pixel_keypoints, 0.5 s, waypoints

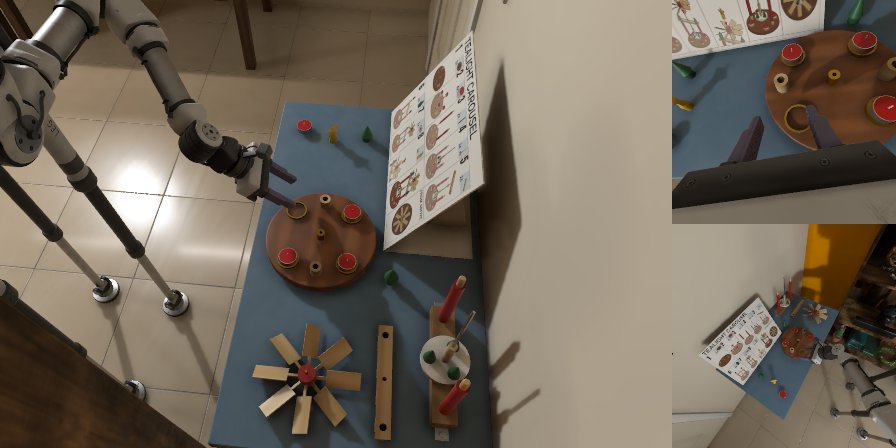R -101 -72 1078, 71 38 60, 1 84 -55, 58. Base. Camera 940, 0 -54 -84

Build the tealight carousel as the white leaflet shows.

R423340574451343586468372596 B500500500
